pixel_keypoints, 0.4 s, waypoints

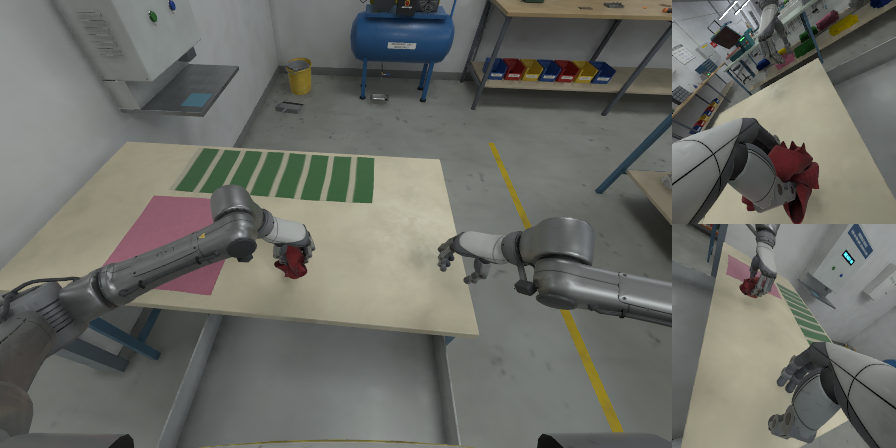R 286 114 661, -1 64 77, -72 -54 44, 40, tips 14 22 135, 25 79 135, 7 78 135, -11 79 131. L -107 93 716, -7 64 77, -95 19 -24, 19, tips 16 -33 134, 25 -67 135, 7 -68 135, -11 -63 131. Base. Head 0 50. Camera 1506, 0 -64 -77

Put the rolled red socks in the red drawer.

R639526499628581502609559497t500500500i500500500m500500500 L421551420428592437439582438t500499500i500500500m500500500r500501500 B500500500
